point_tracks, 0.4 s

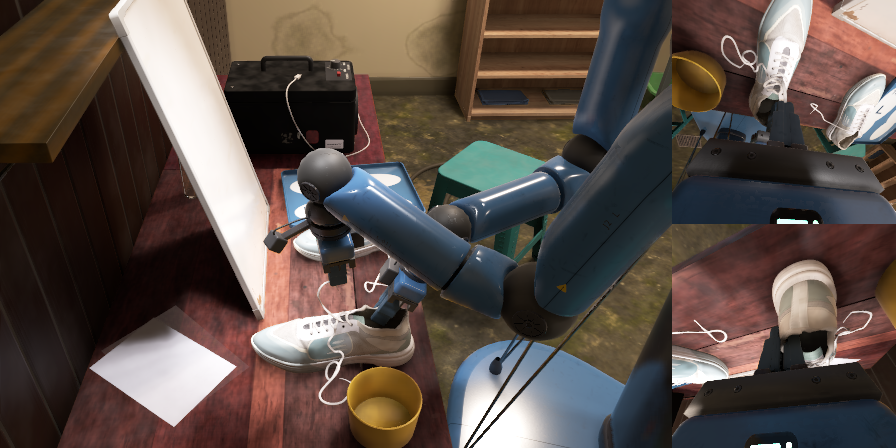R 81 163 1067, -43 70 57, -13 58 -80, 8. L 2 86 967, 8 68 73, -20 -71 68, 0. Base. Camera 825, 1 -80 -60
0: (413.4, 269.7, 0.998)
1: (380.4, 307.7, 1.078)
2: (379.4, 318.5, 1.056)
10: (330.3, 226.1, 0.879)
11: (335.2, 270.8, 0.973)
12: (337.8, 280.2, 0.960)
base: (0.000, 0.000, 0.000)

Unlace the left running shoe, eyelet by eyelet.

0: (413.3, 270.8, 1.001)
1: (380.5, 310.2, 1.078)
2: (379.8, 317.9, 1.062)
10: (315.3, 258.5, 0.812)
11: (317.8, 304.2, 0.906)
12: (318.5, 315.2, 0.892)
